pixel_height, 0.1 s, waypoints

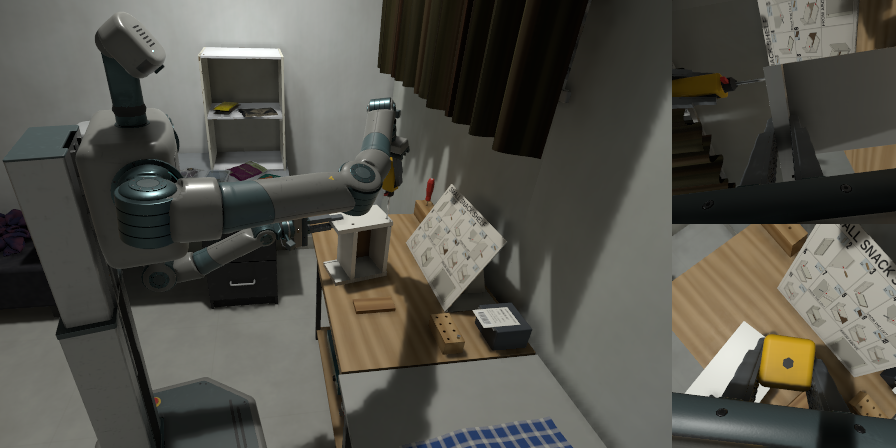R 206 539 1252, 25 92 30, 77 -1 -63, 42. L 39 692 1238, 93 -1 36, 1 100 0, 16. Base. Camera 909, 2 50 87, 100 -4 0

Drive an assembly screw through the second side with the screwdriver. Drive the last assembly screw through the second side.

R391181359499504501490 L338220216499499500484 B500499500
